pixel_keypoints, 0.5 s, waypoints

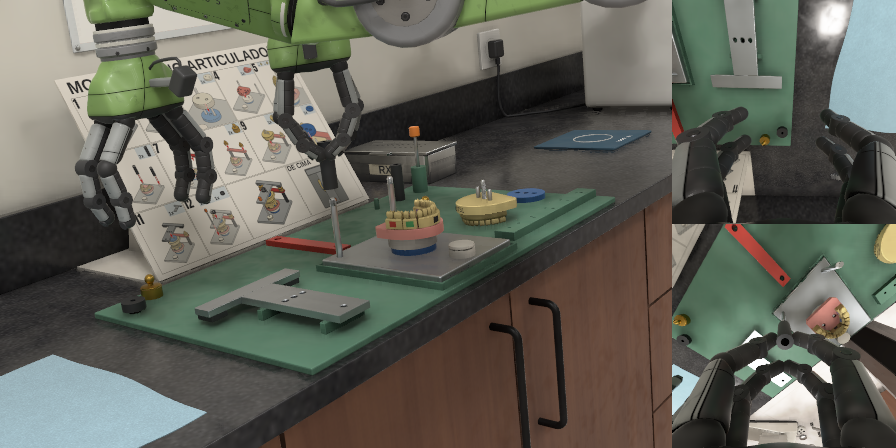R -13 -87 1016, 15 97 21, 99 -16 1, 13, tips 18 -13 146, 18 16 147, -18 5 146, -18 -6 146. L -188 -23 919, 13 96 25, -66 27 -70, 80, tips 18 48 147, 18 -48 147, -18 -48 147, -18 48 146. Base. Camera 327, -13 -96 -25

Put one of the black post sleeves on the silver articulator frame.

R472246504480403504496400504t500510496i500485494m500489495r500511495 L298293500277485498358446502t500499500i500500500r500500500 B500500500
